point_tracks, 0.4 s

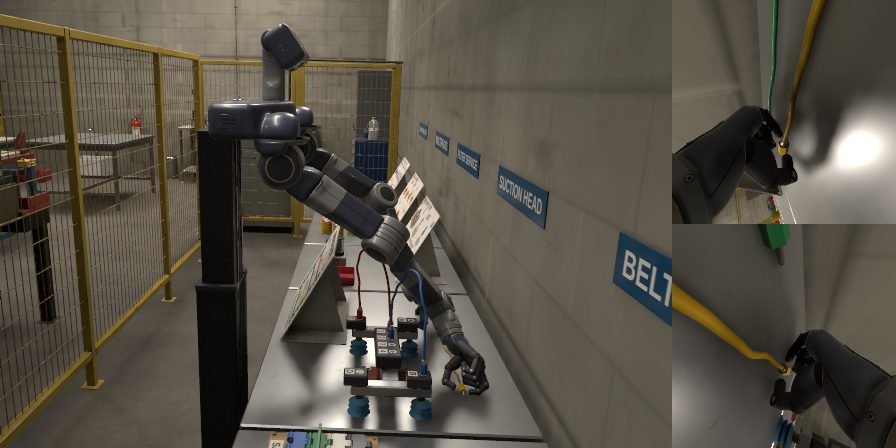R 306 412 1380, -37 76 -53, 91 20 -36, 17, tips 17 24 107, 17 68 107, 6 43 74, -10 40 66, -22 39 60. L 305 297 1858, -19 43 88, -98 -7 -18, 17, tips 17 -25 106, 17 -69 107, 7 -43 74, -10 -40 66, -22 -39 60. Base. Camera 1569, 2 -97 -23
0: (472.3, 348.6, 1.443)
1: (452.8, 389.6, 1.387)
2: (467.9, 394.3, 1.373)
3: (0.017, 0.024, 0.107)
4: (0.017, 0.068, 0.107)
5: (0.006, 0.043, 0.074)
6: (-0.010, 0.040, 0.066)
7: (-0.022, 0.039, 0.060)
10: (440.7, 302.3, 1.752)
11: (422.5, 313.2, 1.855)
12: (433.1, 313.6, 1.861)
13: (0.017, -0.025, 0.106)
14: (0.017, -0.069, 0.107)
15: (0.007, -0.043, 0.074)
16: (-0.010, -0.040, 0.066)
17: (-0.022, -0.039, 0.060)
base: (0.000, 0.000, 0.000)

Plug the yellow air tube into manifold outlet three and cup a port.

0: (472.1, 350.2, 1.445)
1: (453.9, 391.6, 1.387)
2: (465.5, 395.3, 1.377)
3: (0.017, 0.029, 0.107)
4: (0.017, 0.062, 0.108)
6: (-0.010, 0.040, 0.065)
7: (-0.021, 0.039, 0.060)
10: (440.8, 303.4, 1.752)
11: (423.5, 314.3, 1.856)
12: (431.8, 314.7, 1.861)
13: (0.017, -0.030, 0.106)
14: (0.018, -0.062, 0.108)
17: (-0.021, -0.040, 0.059)
